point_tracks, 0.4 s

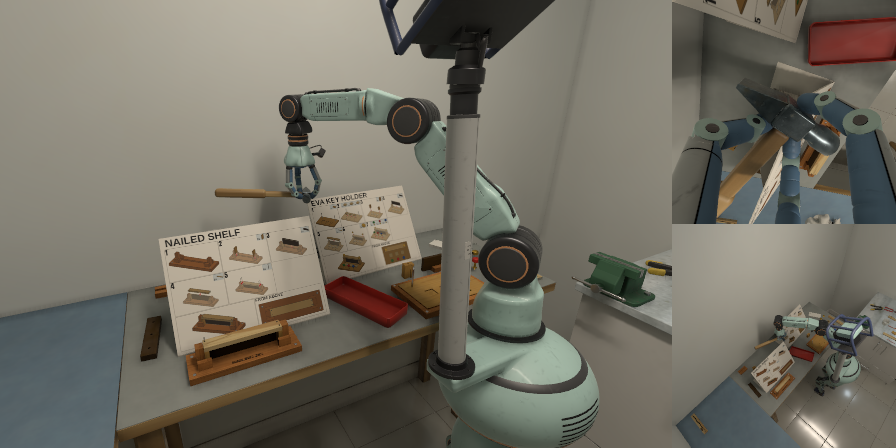R -106 -89 1106, 2 94 35, 25 34 -91, 26, tips 0 -17 144, 32 4 147, -5 12 142. Base. Camera 634, 0 -94 -35
0: (298.0, 154.1, 1.064)
1: (299.0, 191.7, 1.127)
2: (301.4, 195.6, 1.086)
3: (0.000, -0.017, 0.144)
4: (0.032, 0.004, 0.147)
5: (-0.005, 0.012, 0.142)
base: (0.000, 0.000, 0.000)

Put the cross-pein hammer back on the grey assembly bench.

0: (298.3, 153.2, 1.059)
1: (299.6, 191.6, 1.115)
2: (301.2, 194.3, 1.087)
3: (0.000, 0.008, 0.129)
4: (-0.017, -0.010, 0.115)
5: (0.019, -0.011, 0.115)
base: (0.019, -0.006, 0.000)
